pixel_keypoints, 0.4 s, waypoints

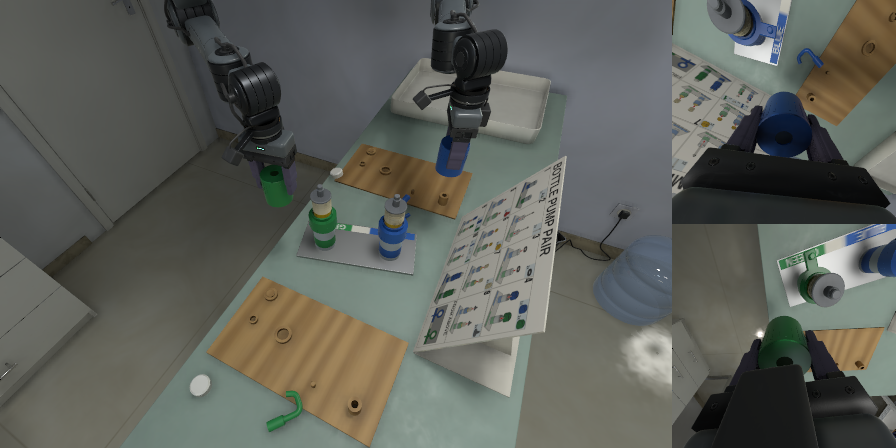R -125 -86 718, 4 66 75, 94 22 -24, 59. L 254 -153 739, 4 65 76, 14 -75 64, 59. Base. Camera 724, -4 -65 -76

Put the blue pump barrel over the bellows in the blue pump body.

R451323472445403464475402488 L602316428580386428602408448 B500500500
